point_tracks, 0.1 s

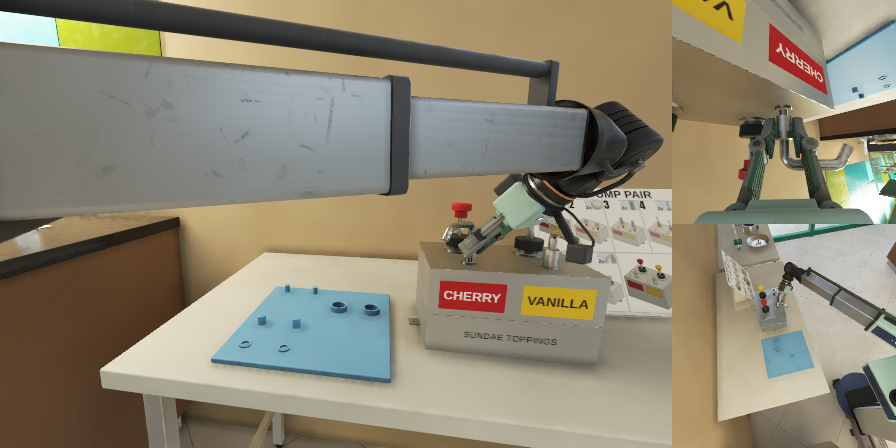R 238 37 535, -39 59 70, -83 10 -55, 21. Base. Camera 1100, 1 -98 -19
0: (532.4, 199.0, 0.450)
1: (480.8, 242.7, 0.546)
2: (466.8, 246.0, 0.524)
base: (0.000, 0.000, 0.000)

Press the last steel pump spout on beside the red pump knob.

0: (532.4, 203.9, 0.450)
1: (477.4, 247.8, 0.540)
2: (470.6, 249.5, 0.529)
